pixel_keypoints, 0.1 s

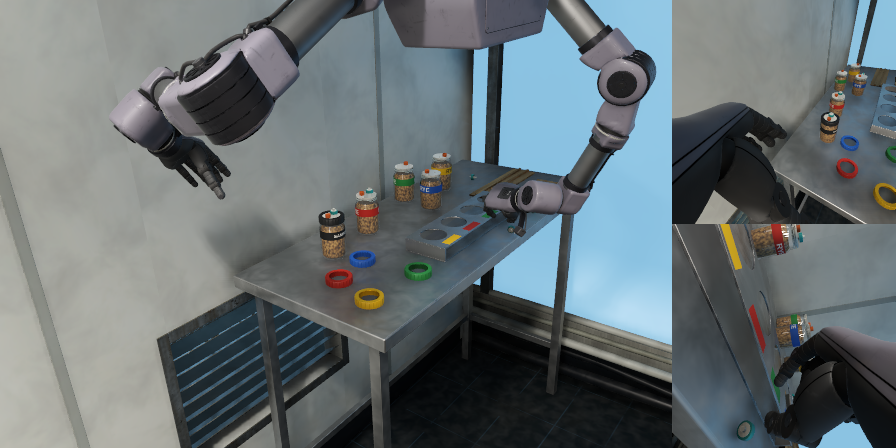R 441 -22 1567, 32 37 87, -78 -43 46, 16, tips 15 25 124, 22 68 126, 5 43 74, -11 40 66, -27 37 59. L -225 -79 1152, 55 74 39, 15 38 -91, 96, tips 15 12 123, 26 -105 124, 5 -106 125, -16 -106 122, -40 -102 103. Base. Camera 687, -7 -92 -39

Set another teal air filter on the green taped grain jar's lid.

R669480497679501500664491501t500500500i500500500m500500500r500500500l500500500 L345365500t500500500 B500500500
